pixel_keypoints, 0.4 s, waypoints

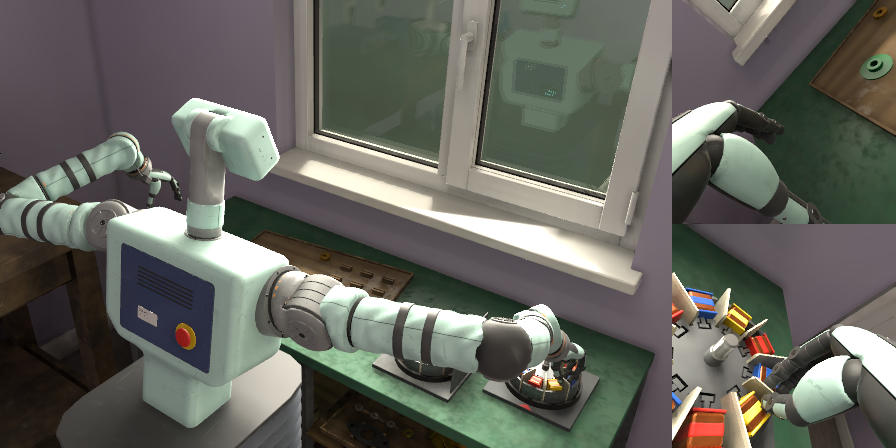R 467 315 1396, 5 85 52, 93 -23 28, 4, tips 13 31 104, 20 47 106, 6 48 105. L -440 -51 1746, -2 87 49, -58 39 -72, 81, tips 13 10 103, 18 -89 104, 3 -90 105. Base. Camera 1782, 1 -87 -49

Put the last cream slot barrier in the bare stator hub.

R735649492721720492734713493t501497500i500505500m500502500 L323404500313480500343458500 B500500500
